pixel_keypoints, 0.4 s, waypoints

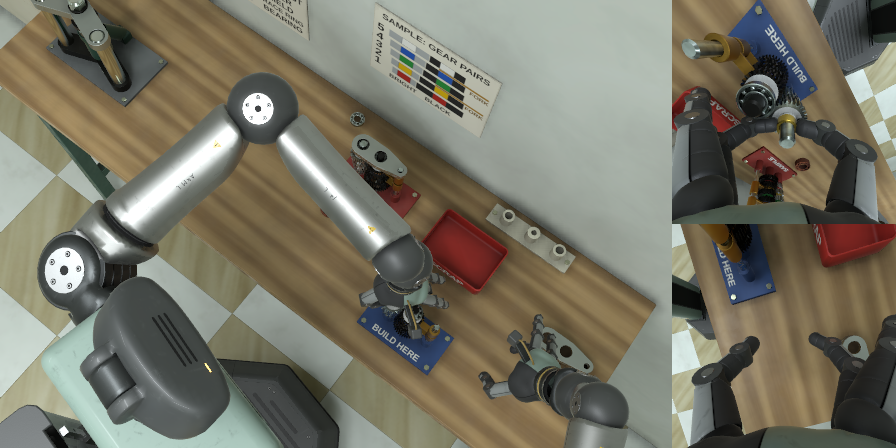R 299 252 1346, -30 -4 95, 77 -61 22, 58, tips 0 -38 145, 23 102 129, 0 37 147, -23 102 129. L 109 138 1358, 0 34 94, -99 16 -6, 16, tips 0 20 128, 23 -86 142, 0 -13 130, -23 -89 140. Base. Camera 1448, 0 -34 -94

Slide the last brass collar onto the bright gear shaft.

R711719504658724503689678505t500497500i500500500m500503500r500500501 L564587501553614501564611501t500498499i500500500m500504498r500500500 B500500500
